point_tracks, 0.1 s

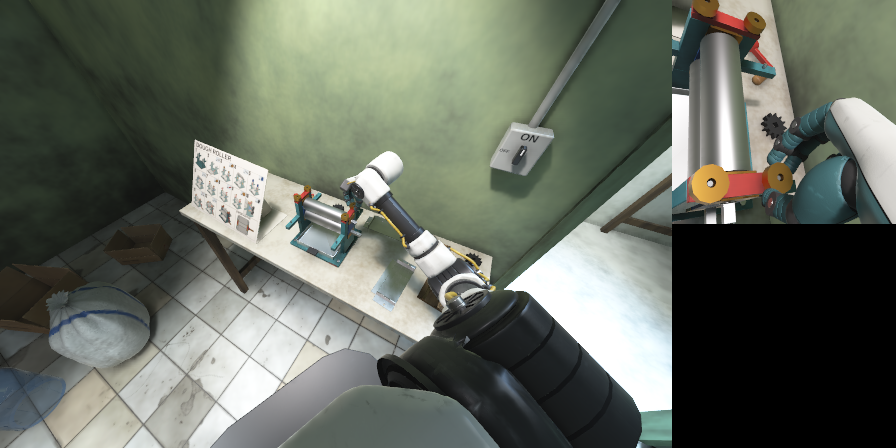R 59 -65 761, 0 68 74, -47 -65 60, 19, tips 15 30 124, 25 63 125, 7 64 126, -10 40 60, -21 40 54. Base. Head -34 47. Camera 720, 0 -68 -73
0: (354.8, 174.1, 0.673)
1: (355.5, 207.3, 0.750)
2: (349.6, 200.5, 0.773)
3: (0.015, 0.030, 0.124)
4: (0.025, 0.063, 0.125)
5: (0.007, 0.064, 0.126)
6: (-0.010, 0.040, 0.060)
7: (-0.021, 0.040, 0.054)
base: (0.000, 0.000, 0.000)
head: (-0.594, 0.820)

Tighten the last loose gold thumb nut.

0: (355.0, 174.0, 0.673)
1: (354.0, 206.0, 0.754)
2: (351.6, 201.6, 0.769)
3: (0.017, 0.051, 0.117)
4: (0.022, 0.052, 0.121)
5: (0.006, 0.051, 0.121)
6: (-0.010, 0.040, 0.058)
7: (-0.021, 0.040, 0.053)
head: (-0.592, 0.819)
